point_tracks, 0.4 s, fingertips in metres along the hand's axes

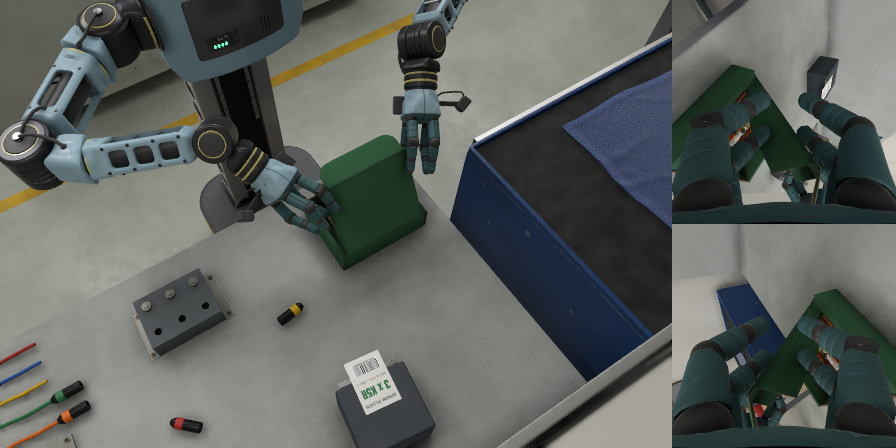R -24 -12 941, 78 57 27, -43 16 89, 24, tips 19 -20 131, 19 20 131, -19 22 132, -19 -21 131. L 150 -106 989, -2 100 6, 3 6 -100, 24, tips 19 20 131, 19 -20 131, -19 -22 132, -19 21 131. Base. Camera 935, -5 -51 -86
0: (265.0, 175.1, 0.908)
1: (326.6, 214.1, 0.921)
2: (316.3, 218.4, 0.960)
3 thumb: (0.019, -0.020, 0.131)
4 index: (0.019, 0.020, 0.131)
5 middle: (-0.019, 0.022, 0.132)
6 ring: (-0.019, -0.021, 0.131)
10: (419.3, 97.7, 0.981)
11: (420.0, 164.0, 0.966)
12: (415.5, 165.1, 1.011)
13 thumb: (0.019, 0.020, 0.131)
14 index: (0.019, -0.020, 0.131)
15 middle: (-0.019, -0.022, 0.132)
16 ring: (-0.019, 0.021, 0.131)
base: (0.000, 0.000, 0.000)

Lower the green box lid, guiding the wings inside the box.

0: (263.0, 173.6, 0.947)
1: (324.0, 208.2, 0.953)
2: (313.4, 217.3, 0.989)
5 middle: (-0.019, 0.020, 0.131)
10: (407.9, 101.2, 1.017)
11: (407.2, 164.1, 0.995)
12: (408.1, 166.7, 1.038)
15 middle: (-0.019, -0.021, 0.132)
16 ring: (-0.019, 0.019, 0.131)
